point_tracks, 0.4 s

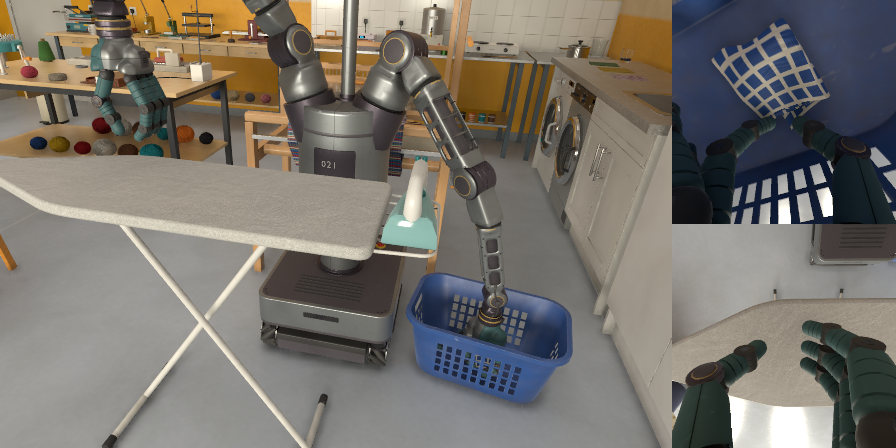R -565 -270 1262, -2 89 46, 97 13 -20, 60, tips 0 -45 232, 37 42 235, 0 43 235, -37 43 235. L 563 563 1788, -2 89 46, 68 35 -65, 28, tips 0 30 232, 37 -164 207, 0 -27 235, -37 -164 207. Camera 1340, 3 -89 -46
0: (123.2, 81.3, 1.206)
1: (119.0, 124.7, 1.270)
2: (144.3, 127.1, 1.254)
3: (0.000, -0.045, 0.232)
4: (0.037, 0.042, 0.235)
5: (0.000, 0.043, 0.235)
6: (-0.037, 0.043, 0.235)
10: (483.2, 342.6, 1.733)
11: (483.5, 369.4, 1.772)
12: (472.7, 362.7, 1.803)
13: (0.000, 0.030, 0.232)
14: (0.037, -0.164, 0.207)
15: (0.000, -0.027, 0.235)
16: (-0.037, -0.164, 0.207)

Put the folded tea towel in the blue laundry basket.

0: (123.1, 81.4, 1.206)
1: (119.0, 124.7, 1.270)
2: (144.3, 127.1, 1.254)
3: (0.000, -0.046, 0.232)
10: (483.7, 343.3, 1.732)
11: (483.0, 369.4, 1.775)
12: (474.4, 364.0, 1.800)
13: (0.000, 0.024, 0.232)
14: (0.037, -0.164, 0.206)
15: (0.000, -0.022, 0.234)
16: (-0.037, -0.164, 0.206)
